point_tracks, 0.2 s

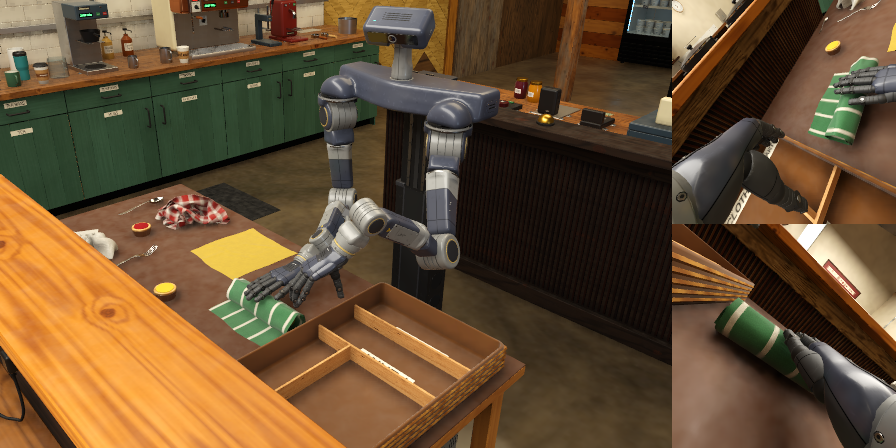R -167 235 1703, -34 93 10, -63 -15 -76, 30, tips 55 104 74, 27 144 97, 4 153 102, -17 145 97, -40 123 85. L -43 171 1444, 0 90 45, 99 -7 15, 94, tips 15 8 124, 21 -102 126, 4 -101 126, -13 -102 122, -27 -97 106. Base. Camera 964, 0 -90 -44
0: (289.9, 267.0, 1.691)
1: (281.8, 306.9, 1.722)
2: (269.4, 306.1, 1.684)
3: (0.055, 0.104, 0.074)
4: (0.027, 0.144, 0.097)
5: (0.004, 0.153, 0.102)
6: (-0.017, 0.145, 0.097)
7: (-0.040, 0.123, 0.085)
10: (316.6, 250.6, 1.391)
11: (340.6, 292.5, 1.453)
12: (293.5, 296.6, 1.436)
13: (0.015, 0.008, 0.124)
14: (0.021, -0.102, 0.126)
15: (0.004, -0.101, 0.126)
16: (-0.013, -0.102, 0.122)
17: (-0.027, -0.097, 0.106)
base: (0.000, 0.000, 0.000)

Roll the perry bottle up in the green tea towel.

0: (285.4, 269.2, 1.682)
1: (277.3, 309.3, 1.712)
2: (264.7, 308.5, 1.674)
3: (0.055, 0.104, 0.075)
4: (0.027, 0.143, 0.097)
5: (0.004, 0.153, 0.101)
10: (316.6, 250.7, 1.391)
11: (340.6, 292.5, 1.453)
12: (293.5, 296.6, 1.436)
13: (0.015, 0.007, 0.124)
17: (-0.028, -0.101, 0.104)
